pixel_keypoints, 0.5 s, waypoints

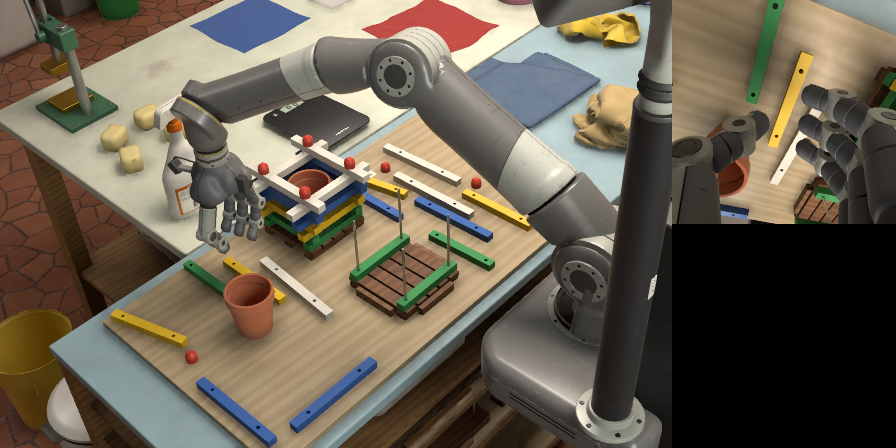R -197 19 1730, 10 76 64, 50 -59 63, 27, tips 0 -26 176, 30 24 178, 0 24 178, -30 24 178. Base. Camera 1244, -9 -76 -64

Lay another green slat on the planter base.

R360483526361565527381547523t500501500i500499500m500499500r500499500 B500500500
